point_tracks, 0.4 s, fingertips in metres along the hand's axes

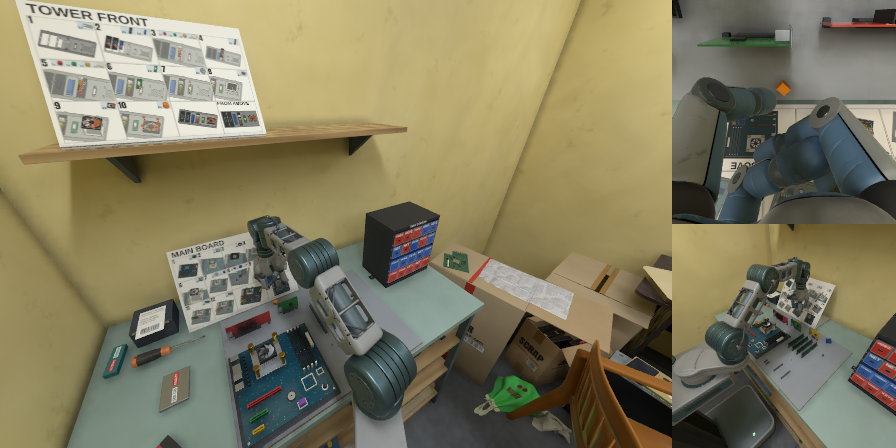R -242 242 860, 1 88 48, -97 -12 23, 25, tips 0 -22 158, -18 0 124, 0 22 158, 22 0 95. Base. Camera 739, 0 -88 -48
0: (267.1, 261.0, 0.802)
1: (277.2, 287.0, 0.854)
2: (266.6, 284.9, 0.865)
3 thumb: (0.000, -0.022, 0.158)
4 index: (-0.018, 0.000, 0.124)
5 middle: (0.000, 0.022, 0.158)
6 ring: (0.022, 0.000, 0.095)
base: (0.000, 0.000, 0.000)

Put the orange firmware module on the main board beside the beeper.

0: (268.6, 269.4, 0.831)
1: (278.0, 294.0, 0.884)
2: (267.8, 291.9, 0.893)
4 index: (-0.025, 0.000, 0.108)
6 ring: (0.024, 0.000, 0.098)
